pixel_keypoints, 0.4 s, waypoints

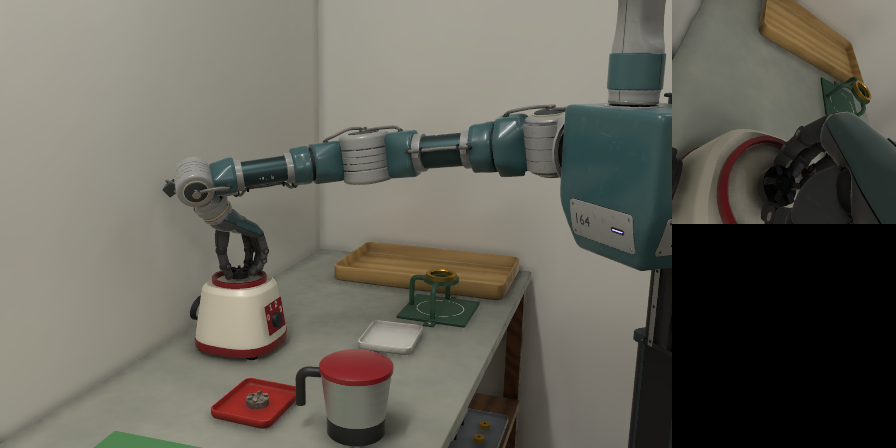R -195 92 1427, 1 97 24, 68 -18 71, 32, tips 15 24 124, 21 72 126, 4 71 125, -13 63 122, -28 66 109. Base. Camera 579, 0 -97 -23

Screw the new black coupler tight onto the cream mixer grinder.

R399480500397573493407560508t500493500i500505500m500506500r500508500l500508500 B500500500
